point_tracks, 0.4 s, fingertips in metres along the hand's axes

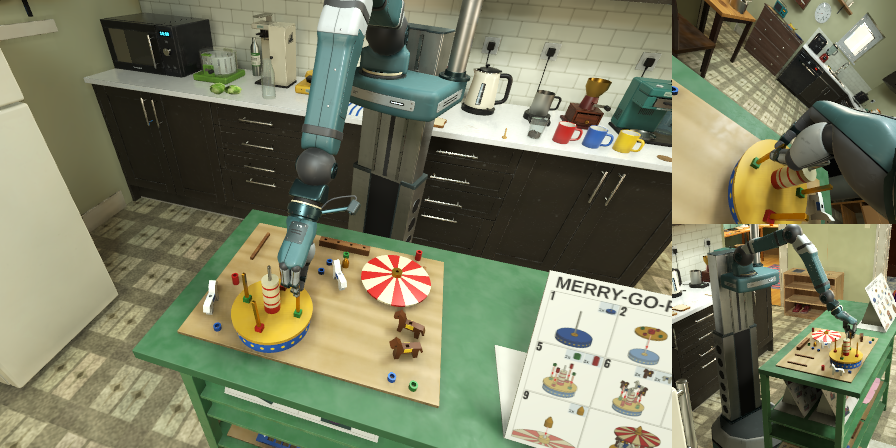R -75 125 678, -6 84 54, -34 49 -80, 0, tips 17 39 124, 17 55 126, 7 45 63. Base. Camera 1543, 5 -80 -60
0: (296.7, 236.4, 0.614)
1: (298.6, 283.8, 0.686)
2: (294.1, 290.3, 0.670)
3 thumb: (0.017, 0.039, 0.124)
4 index: (0.017, 0.055, 0.126)
5 middle: (0.007, 0.045, 0.063)
base: (0.000, 0.000, 0.000)

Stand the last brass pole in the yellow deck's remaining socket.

0: (296.8, 240.0, 0.621)
1: (298.7, 286.6, 0.693)
2: (294.3, 293.1, 0.677)
3 thumb: (0.018, 0.049, 0.121)
4 index: (0.018, 0.044, 0.122)
